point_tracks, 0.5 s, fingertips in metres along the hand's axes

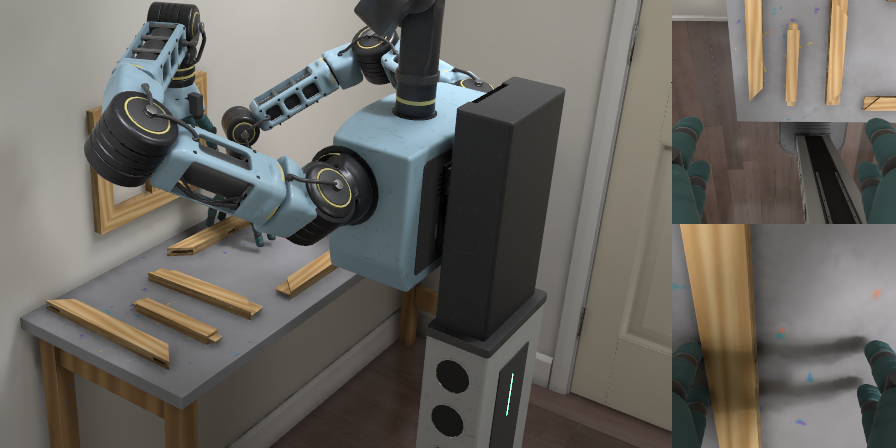R -196 7 2049, -5 89 46, 82 30 -50, 112, tips 19 -66 131, 19 66 131, -19 66 131, -19 -66 131. L -249 -97 1581, -4 89 45, 56 -35 75, 112, tips 19 66 131, 19 -66 131, -19 -66 131, -19 66 131. Base. Camera 967, 5 -89 -45
0: (239.4, 173.1, 1.994)
1: (214.9, 217.2, 2.081)
2: (264.5, 236.3, 2.016)
3 thumb: (0.019, -0.066, 0.131)
4 index: (0.019, 0.066, 0.131)
5 middle: (-0.019, 0.066, 0.131)
6 ring: (-0.019, -0.066, 0.131)
10: (174.9, 89.1, 1.527)
11: (204.7, 149.0, 1.630)
12: (147.8, 174.7, 1.532)
13 thumb: (0.019, 0.066, 0.131)
14 index: (0.019, -0.066, 0.131)
15 middle: (-0.019, -0.066, 0.131)
16 ring: (-0.019, 0.066, 0.131)
base: (0.000, 0.000, 0.000)

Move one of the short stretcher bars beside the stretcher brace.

0: (249.8, 169.6, 1.974)
1: (224.7, 214.3, 2.061)
2: (275.1, 233.4, 1.996)
10: (175.0, 89.1, 1.527)
11: (204.7, 149.0, 1.630)
12: (147.9, 174.6, 1.532)
